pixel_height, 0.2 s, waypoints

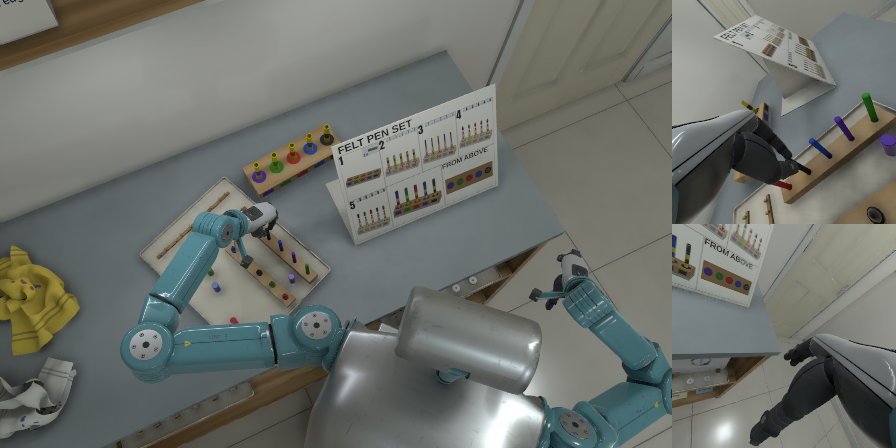R 501 1247 369, 0 100 0, 39 0 92, 96, tips 15 -12 123, 21 106 124, 4 106 125. L -166 1300 515, 3 100 4, -66 4 -75, 0, tips 15 -37 124, 16 -58 125, 6 -44 74. Base. Camera 1384, 0 93 38, 100 0 0

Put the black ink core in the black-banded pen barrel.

Lt500494498i501506498m500500497
